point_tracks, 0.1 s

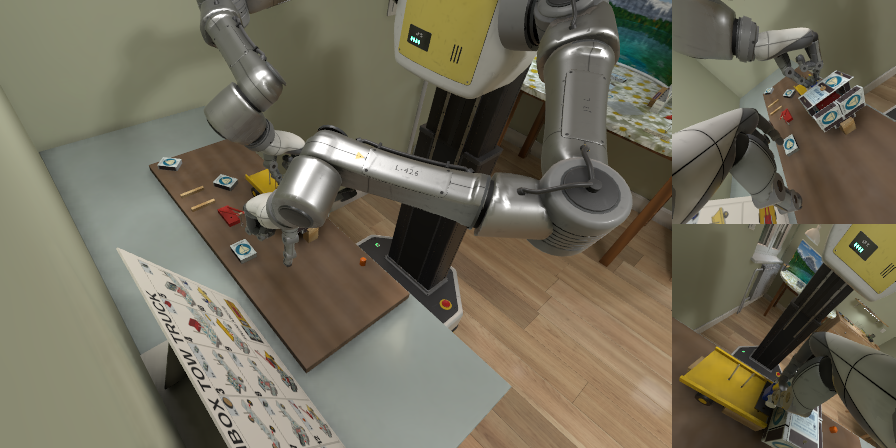R -111 -105 878, -4 69 72, 78 -43 45, 3, tips 16 36 134, 17 62 135, 7 49 68, -11 46 60. L -114 35 733, -8 70 71, 65 57 -50, 52, tips 11 -4 134, 16 -98 136, 7 -47 80, -11 -44 71. Base. Camera 1535, 7 -71 -70
0: (282.4, 130.7, 0.791)
1: (281.2, 178.5, 0.873)
2: (289.8, 174.6, 0.883)
3: (0.016, 0.036, 0.134)
4: (0.017, 0.062, 0.135)
5: (0.007, 0.049, 0.068)
6: (-0.011, 0.046, 0.060)
10: (272.1, 193.5, 0.648)
11: (285.7, 253.6, 0.715)
12: (263.8, 230.7, 0.751)
13: (0.011, -0.004, 0.134)
14: (0.016, -0.098, 0.136)
15: (0.007, -0.047, 0.080)
16: (-0.011, -0.044, 0.071)
base: (0.000, 0.000, 0.000)

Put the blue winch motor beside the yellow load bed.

0: (282.9, 132.4, 0.794)
1: (281.6, 179.4, 0.876)
2: (289.0, 176.1, 0.885)
3: (0.016, 0.053, 0.128)
4: (0.020, 0.045, 0.128)
5: (0.007, 0.049, 0.067)
14: (0.016, -0.097, 0.136)
15: (0.007, -0.047, 0.079)
